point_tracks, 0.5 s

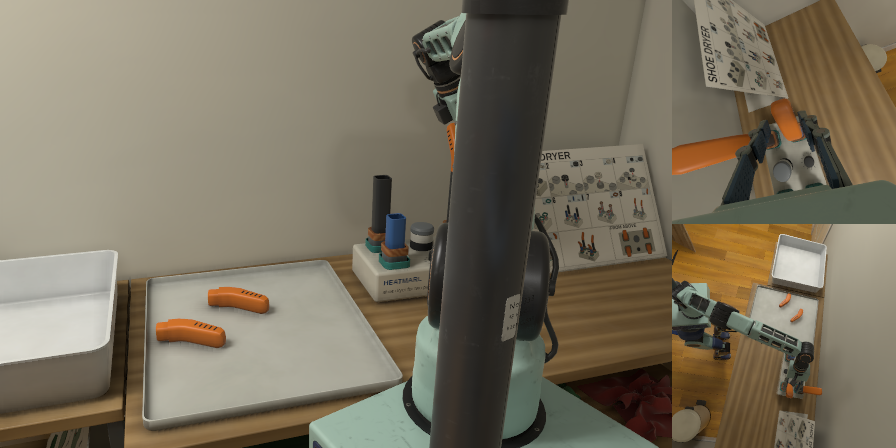R 318 -135 1252, 46 75 48, 23 42 -88, 51. Base. Camera 608, 1 -94 -35
0: (463.5, 112.8, 1.195)
1: (476.2, 154.6, 1.283)
2: (491.3, 165.2, 1.221)
base: (0.000, 0.000, 0.000)

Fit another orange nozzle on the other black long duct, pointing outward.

0: (460.4, 126.2, 1.211)
1: (473.4, 168.6, 1.295)
2: (489.6, 177.4, 1.232)
